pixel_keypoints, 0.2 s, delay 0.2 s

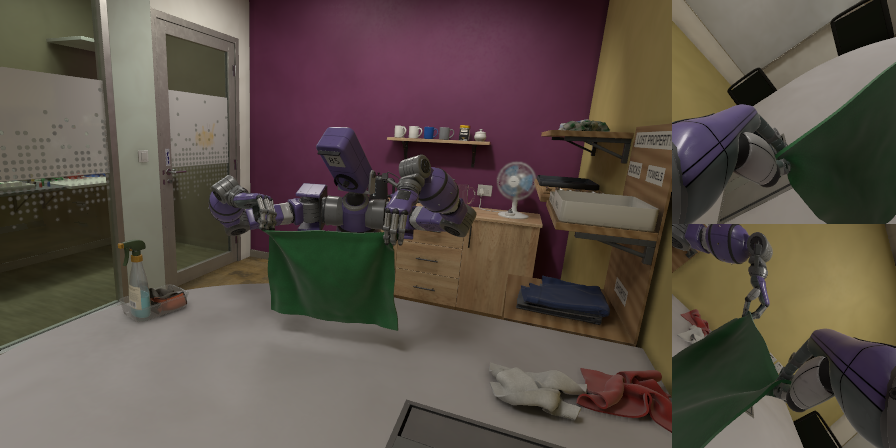R -192 12 1148, 33 87 -38, 73 -49 -49, 0, tips 18 46 122, 20 58 126, 3 52 124, -12 50 121. L 145 41 1076, -13 98 13, 35 -7 93, 0, tips 14 -48 121, 21 -58 126, 4 -54 124, -12 -51 121. Base. Camera 617, 4 -97 -22

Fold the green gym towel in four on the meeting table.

R417464459421522453426517450t503531481i500475489m502492495r500500500 L557467462553536460551538452t507472482i498524489m501509496r500500500 B500500500
